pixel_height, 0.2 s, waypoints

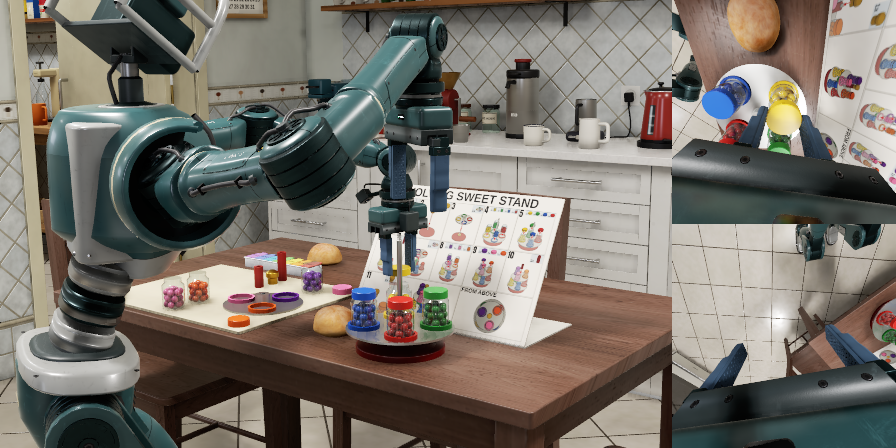R 105 204 1289, -1 100 0, -37 0 93, 110. L 113 431 1843, 1 100 0, 82 -1 57, 44. Base. Camera 575, 0 18 98, 100 2 0

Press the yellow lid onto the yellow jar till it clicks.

R416195371500500499500 L398278120500500500489 B500500500
